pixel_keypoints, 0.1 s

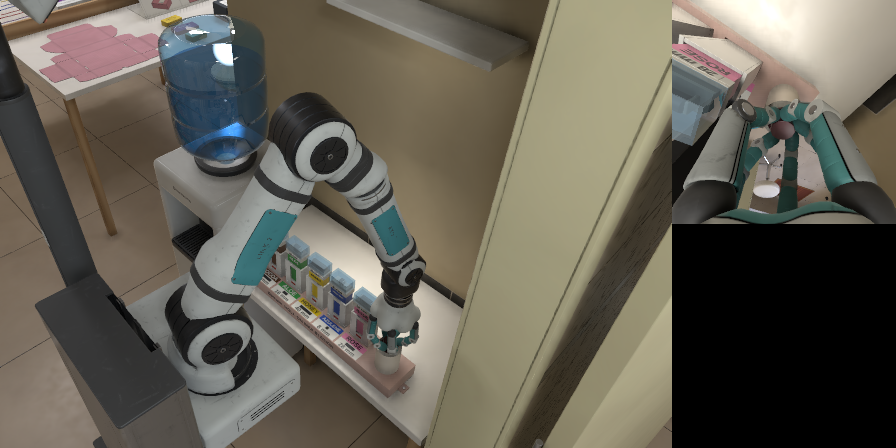R 123 262 1284, -3 74 68, 40 63 -66, 22, tips 0 -20 146, 13 -13 144, 17 6 144, -1 19 145, -20 6 144. Base. Camera 1185, 3 -74 -68

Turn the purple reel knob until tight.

R559623499550667495556679504t500515491i491523490m473497488r495471487l525479488 B500500500
